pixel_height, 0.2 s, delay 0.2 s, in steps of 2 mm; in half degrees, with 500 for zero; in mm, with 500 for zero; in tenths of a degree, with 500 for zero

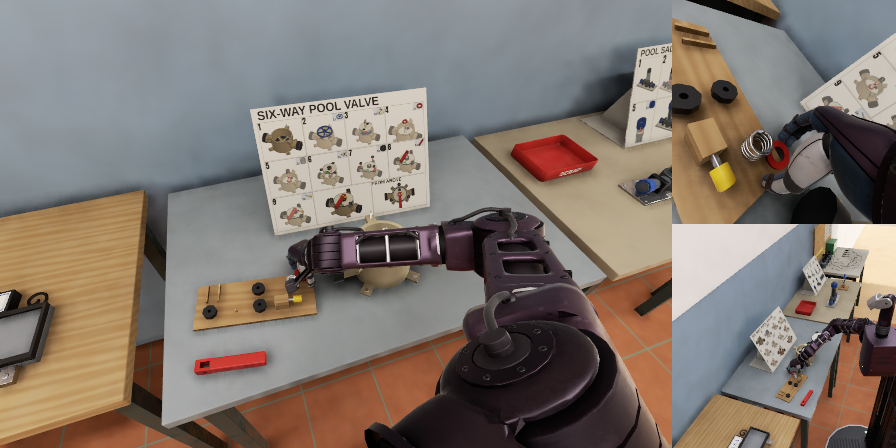R -74 616 401, 0 100 0, -56 0 83, 46, tips 13 10 105, 20 69 105, 5 69 105, -8 34 56, -18 33 50. Base. Camera 1456, 0 75 67, 100 0 0

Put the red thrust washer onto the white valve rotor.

R302272420500500500491t500505500i500496500m500496500r500500499l500500500 B500500500
